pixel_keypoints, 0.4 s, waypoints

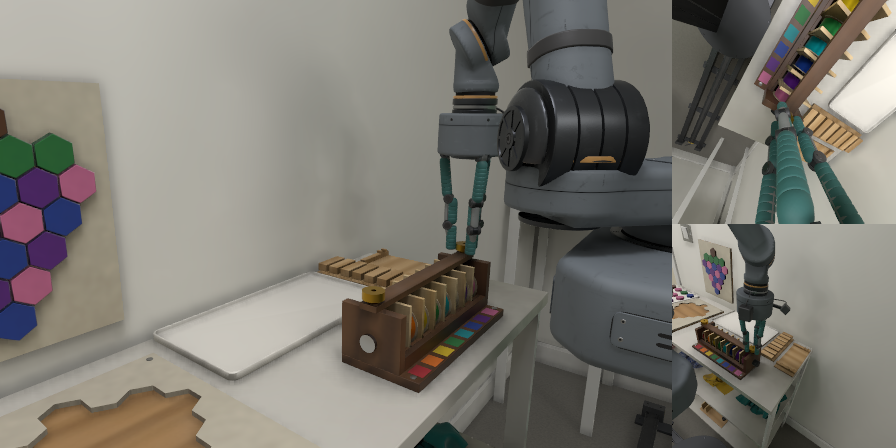R 203 29 747, 0 97 24, -78 15 -61, 26. Base. Camera 308, 0 -97 -23

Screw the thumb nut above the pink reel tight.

R632411500639524483614525517 B500500500
